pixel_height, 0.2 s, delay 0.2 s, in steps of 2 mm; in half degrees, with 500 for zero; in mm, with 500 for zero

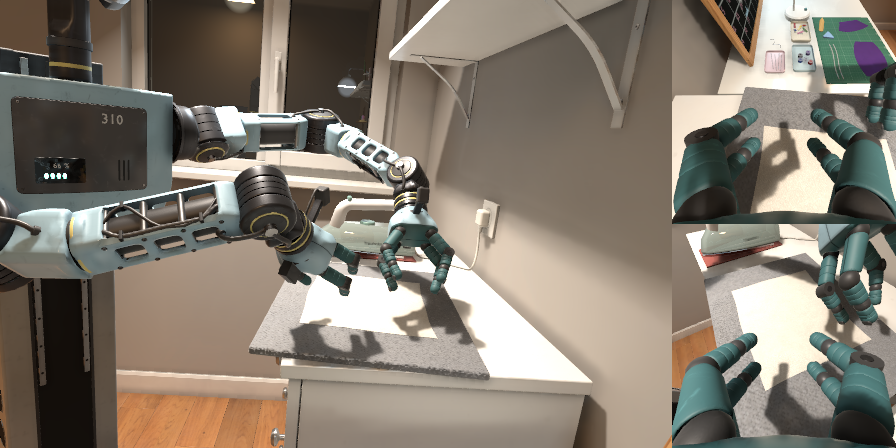R 7 226 659, 38 61 70, 88 0 -48, 53, tips 19 -35 131, 19 34 131, -19 34 131, -19 -34 131. L 151 225 667, 2 65 -76, -100 0 -2, 54, tips 19 35 131, 19 -35 131, -19 -35 131, -19 35 131. Camera 1182, 2 21 98, 100 -9 0

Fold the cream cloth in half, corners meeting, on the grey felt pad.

R327276475500500500501t500500500i500500500m500500500r500500500 L414282476500500500501t500500500i500499500m500499500r500501500
